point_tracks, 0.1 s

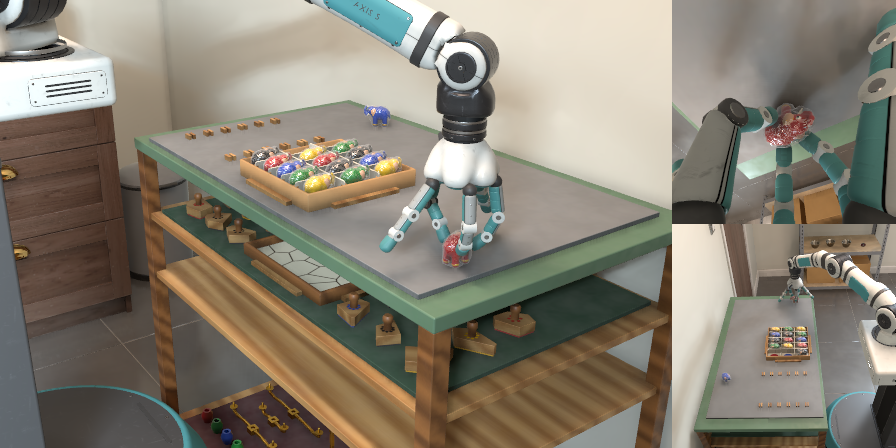R 173 21 1192, 0 92 38, 67 28 -69, 31, tips 0 -24 147, 108 -35 133, 14 19 147, -13 19 147, -108 -35 133. Base. Camera 522, 0 -92 -38
0: (461.6, 156.9, 1.146)
1: (443.5, 232.4, 1.209)
2: (470.9, 242.9, 1.174)
3: (0.000, -0.024, 0.147)
4: (0.108, -0.035, 0.133)
5: (0.014, 0.019, 0.147)
6: (-0.013, 0.019, 0.147)
7: (-0.108, -0.035, 0.133)
base: (0.000, 0.000, 0.000)

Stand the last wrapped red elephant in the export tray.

0: (461.5, 148.1, 1.142)
1: (447.3, 225.8, 1.200)
2: (466.8, 233.1, 1.175)
3: (0.000, -0.021, 0.145)
4: (0.108, -0.035, 0.134)
5: (0.013, 0.018, 0.146)
6: (-0.012, 0.016, 0.146)
7: (-0.109, -0.035, 0.133)
